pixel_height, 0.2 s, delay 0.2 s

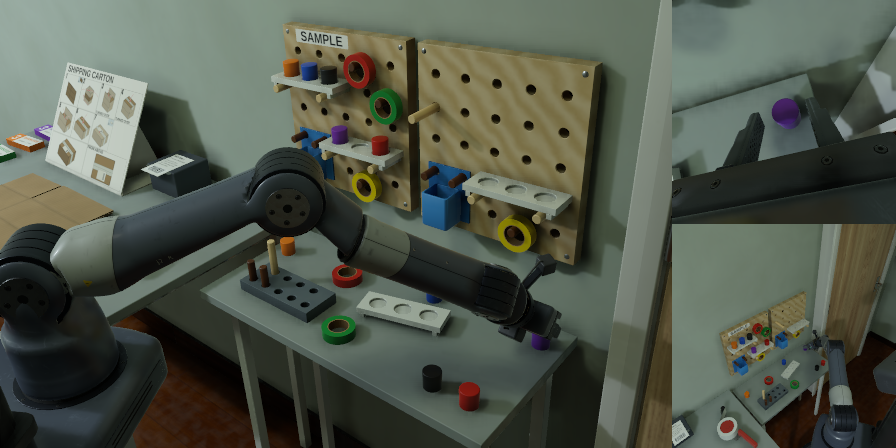R 290 738 930, 48 70 52, 74 -1 -68, 49. Camera 793, -4 48 87, 100 8 0

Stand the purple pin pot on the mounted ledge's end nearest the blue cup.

R540333027500500500500
